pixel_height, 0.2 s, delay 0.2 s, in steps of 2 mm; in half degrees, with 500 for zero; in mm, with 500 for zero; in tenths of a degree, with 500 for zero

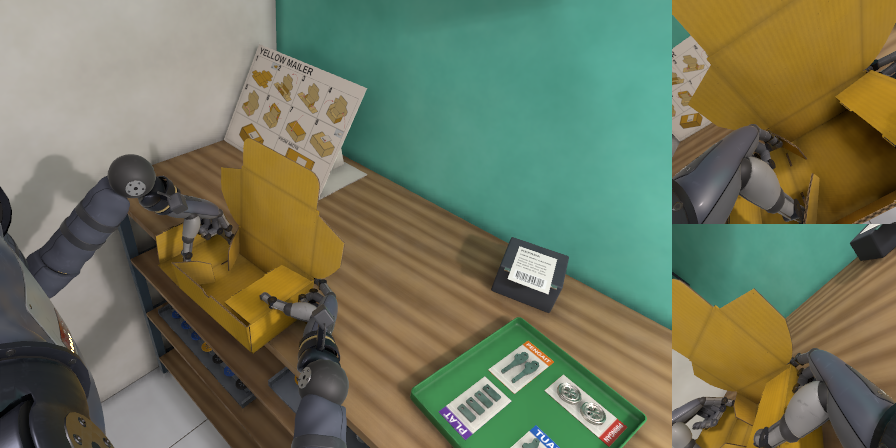R -48 614 592, -71 12 70, 71 12 70, 68, tips 22 -9 123, 15 105 123, 7 43 75, -10 41 67, -22 39 59. L -218 619 694, 9 99 -13, -67 -4 -74, 62, tips 13 6 125, 14 -99 125, 6 -44 74, -10 -40 66, -21 -39 60. Base. Camera 1501, 4 61 79, 100 -6 0

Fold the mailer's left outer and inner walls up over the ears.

R289290440501500498498t486502500i500500500m499500500r500500500l500500500 L217256439500500500500t504500499i501499500m500500500l500500500 B500500500
